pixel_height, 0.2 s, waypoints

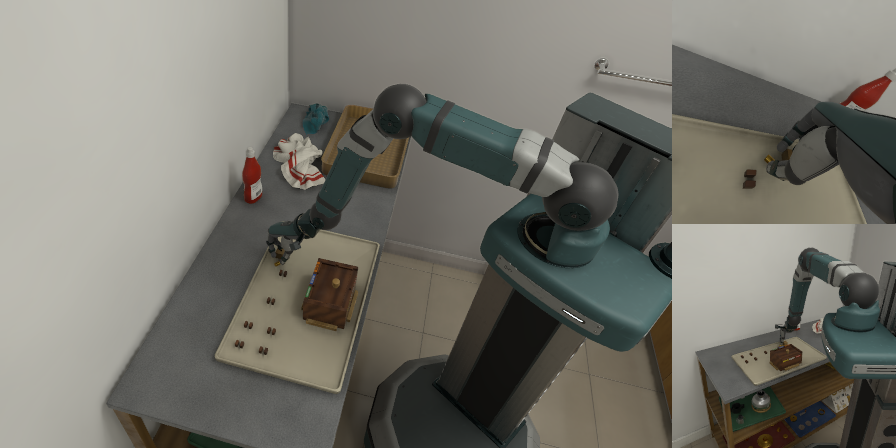R -93 1008 881, -12 98 -14, -75 0 66, 8, tips 15 30 125, 15 63 125, 6 43 74. Base. Camera 1047, 4 70 71, 100 -6 0

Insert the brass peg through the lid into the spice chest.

R277257032500500500500t500500500i500501500m500500500 B500500500
